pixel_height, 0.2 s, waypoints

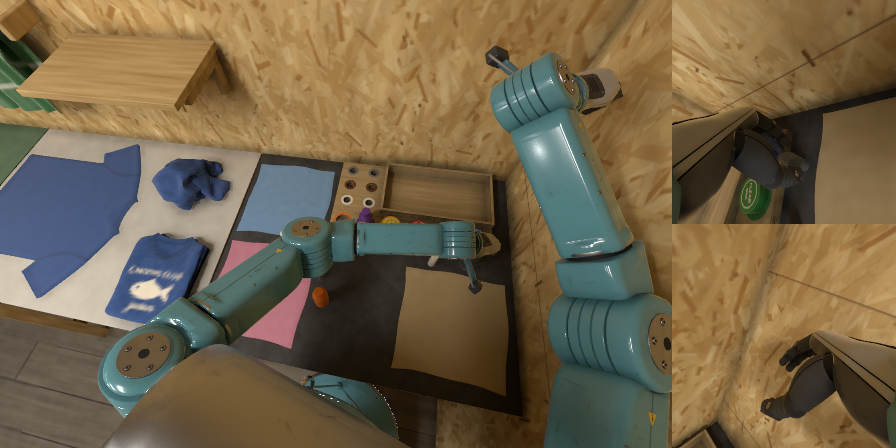R 352 378 404, 26 87 41, 93 -34 15, 58, tips 15 10 124, 21 83 126, 4 83 126. L 294 727 279, -1 100 0, -89 0 -45, 35, tips 15 -22 124, 21 -71 125, 4 -72 125. Base. Camera 781, -5 88 48, 100 6 0

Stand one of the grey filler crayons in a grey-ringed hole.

R560111403500500500501t500500500i500500500 L470260050500500500495t500493498i500504499m500501499 B500500500
